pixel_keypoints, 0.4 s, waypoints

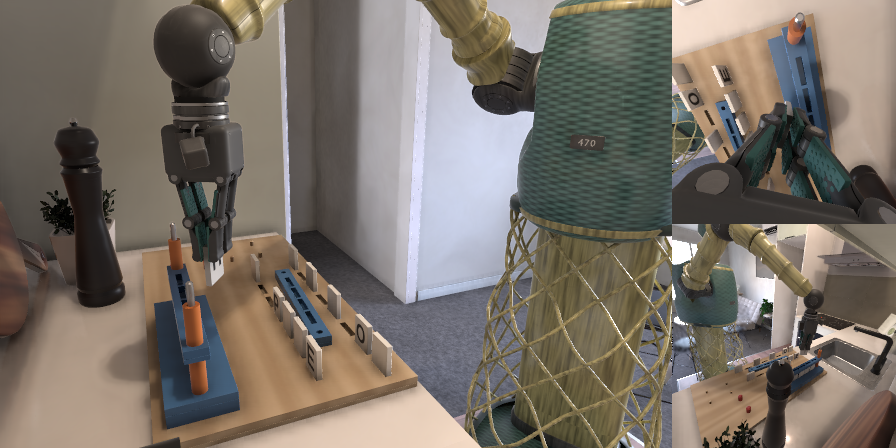R -156 23 583, 0 95 30, -99 -5 15, 7. Base. Camera 381, 0 -95 -30

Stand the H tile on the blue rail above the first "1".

R340410405360562420341566399 B500500500
